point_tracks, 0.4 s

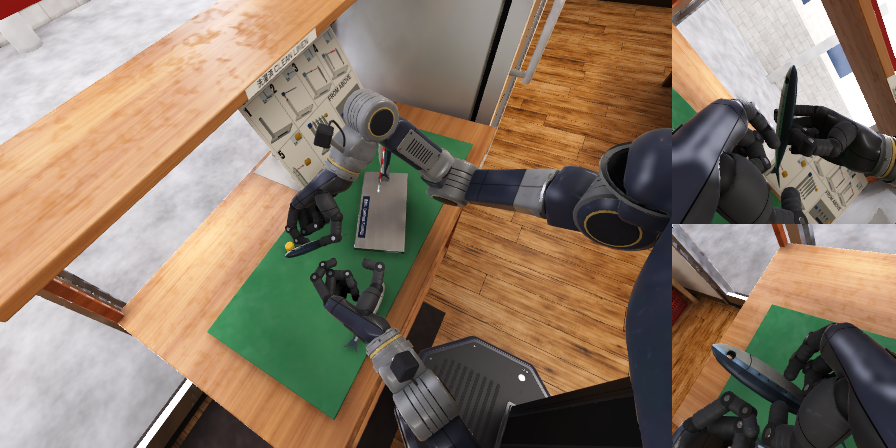R -35 41 560, 8 99 9, -87 3 50, 13, tips 18 27 107, 18 65 108, 7 45 63, -10 42 56, -22 42 51. L 24 56 540, 8 -89 45, 98 -1 -19, 26, tips 16 -19 106, 16 -75 108, 6 -43 74, -10 -40 66, -21 -39 59. Base. Camera 695, -10 -56 -83
0: (308.6, 177.6, 0.549)
1: (322.9, 246.8, 0.552)
2: (307.2, 246.7, 0.568)
3: (0.018, 0.027, 0.107)
4: (0.018, 0.065, 0.108)
5: (0.007, 0.045, 0.063)
6: (-0.010, 0.042, 0.056)
7: (-0.022, 0.042, 0.051)
10: (344.6, 330.4, 0.486)
11: (362.5, 256.3, 0.536)
12: (335.7, 256.1, 0.545)
13: (0.016, -0.019, 0.106)
14: (0.016, -0.075, 0.108)
15: (0.006, -0.043, 0.074)
16: (-0.010, -0.040, 0.066)
17: (-0.021, -0.039, 0.059)
base: (0.000, 0.000, 0.000)

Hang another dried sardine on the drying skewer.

0: (300.9, 161.6, 0.524)
1: (314.9, 232.6, 0.500)
2: (304.7, 234.9, 0.510)
3: (0.018, 0.032, 0.105)
4: (0.019, 0.058, 0.106)
5: (0.007, 0.044, 0.063)
6: (-0.011, 0.042, 0.057)
10: (329.3, 331.0, 0.480)
11: (334.7, 249.3, 0.493)
12: (308.6, 253.2, 0.511)
13: (0.016, -0.018, 0.106)
